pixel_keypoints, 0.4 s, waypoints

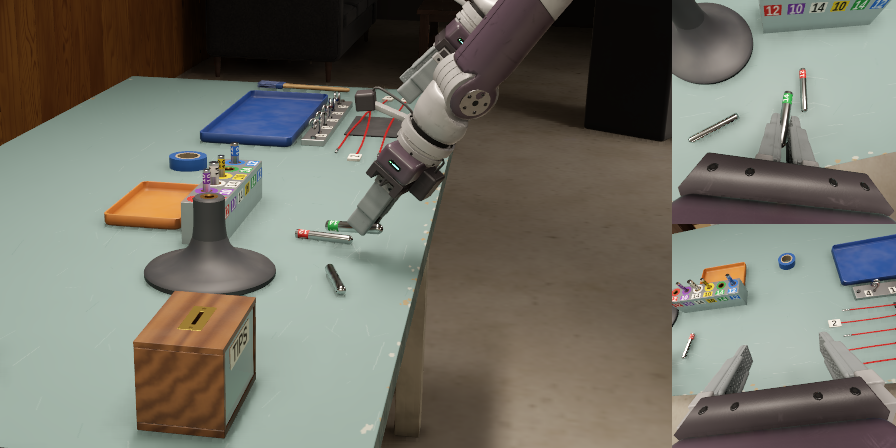R 114 -214 1681, -72 64 28, 9 -32 94, 94. L 37 -6 1384, -52 70 49, 47 -24 85, 13. Camera 1296, 2 -95 -31

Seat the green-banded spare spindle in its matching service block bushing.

R630213500571303498573281501 L562385486540482498527486512
